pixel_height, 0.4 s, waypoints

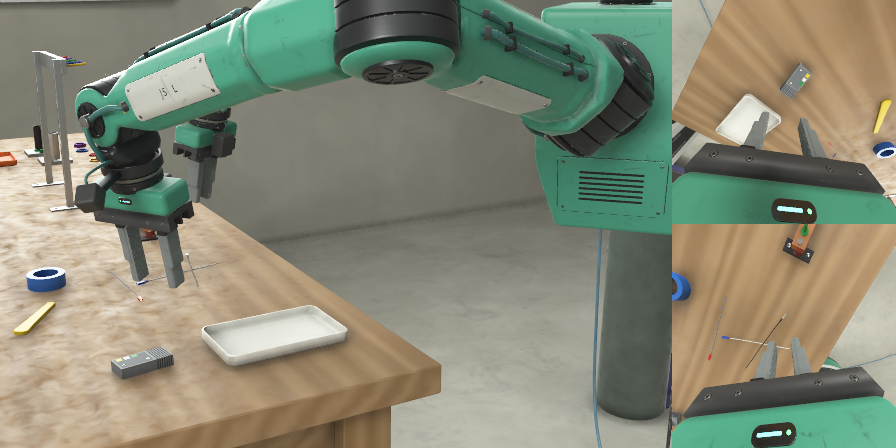R -233 333 1379, -18 98 10, 46 -1 89, 21. L -218 329 958, 9 98 19, -89 -1 46, 44. Camera 450, 0 27 96, 100 1 0

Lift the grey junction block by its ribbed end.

R187216074504575504500 L154305077504539498500
